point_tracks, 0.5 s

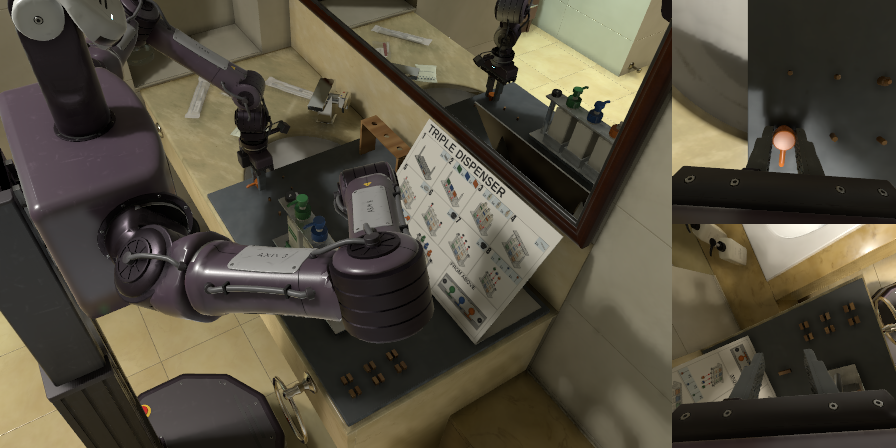R 122 146 1025, 29 69 67, -94 32 8, 46. L -205 -113 1531, -1 68 73, 50 63 -59, 24. Base. Camera 1080, 1 -68 -73
0: (387.7, 261.5, 0.945)
1: (420.7, 298.8, 1.023)
2: (385.8, 310.2, 1.028)
10: (254.0, 145.7, 1.444)
11: (261.8, 185.7, 1.518)
12: (254.8, 176.0, 1.544)
base: (0.000, 0.000, 0.000)

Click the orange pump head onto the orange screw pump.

0: (387.6, 261.4, 0.946)
1: (420.6, 298.7, 1.023)
2: (385.7, 310.0, 1.028)
10: (259.7, 132.6, 1.355)
11: (265.7, 172.9, 1.437)
12: (262.3, 168.3, 1.448)
